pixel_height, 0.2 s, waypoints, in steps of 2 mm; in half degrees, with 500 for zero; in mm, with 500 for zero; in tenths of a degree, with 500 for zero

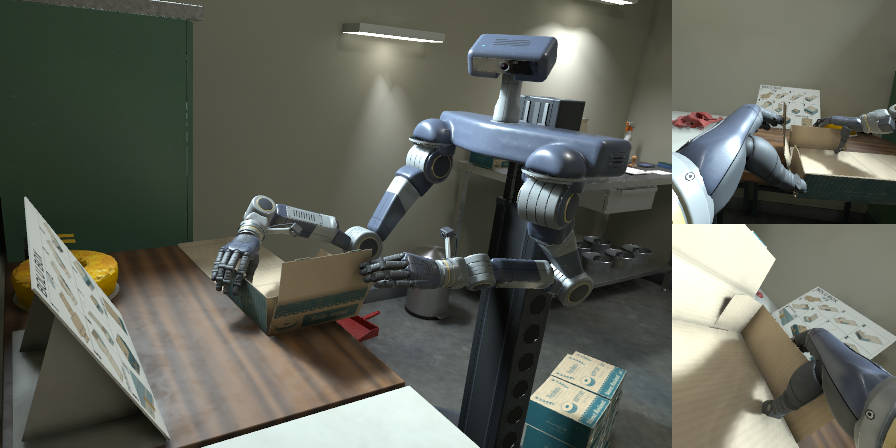R -173 496 1063, -7 87 -49, -12 -50 -86, 94, tips 17 -8 122, 21 96 126, 4 106 125, -12 107 122, -28 104 102. L 117 434 1054, -88 44 15, 42 60 69, 96, tips 15 11 123, 21 -102 125, 4 -106 125, -12 -105 122, -28 -103 103. Base. Camera 1358, 2 29 96, 100 -8 0

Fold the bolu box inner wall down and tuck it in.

R238293429499500500501t498500500i500500500m500500500r500499500l500500500 L354276462496504502500t500499501i501498499m500502500r500502500l500500501 B500500500
